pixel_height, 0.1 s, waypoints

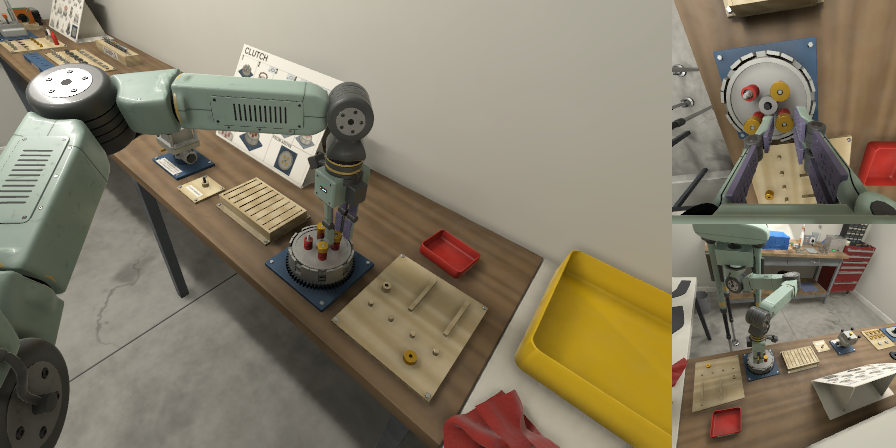R 37 442 478, 1 100 1, 76 -1 65, 25. Base. Camera 547, 5 66 75, 100 -8 0

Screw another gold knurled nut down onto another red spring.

R336231105499475500500 B500500500
